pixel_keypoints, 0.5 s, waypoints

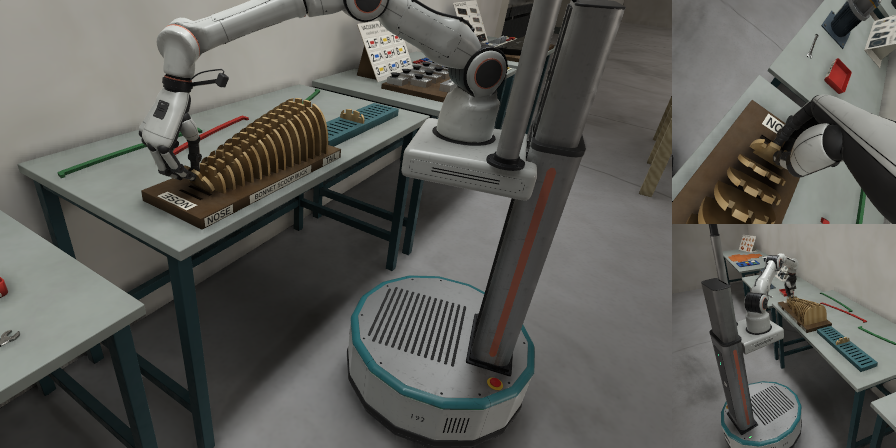R -356 -133 1128, 14 62 77, -55 69 -46, 3, tips 21 54 176, 34 78 178, 9 78 178, -14 61 79, -31 59 72. Base. Camera 1381, 6 -86 -51

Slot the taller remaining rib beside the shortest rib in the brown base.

R336366504357419502354425505t501515495i499494498m499493496r500500500l501500500 B500500500
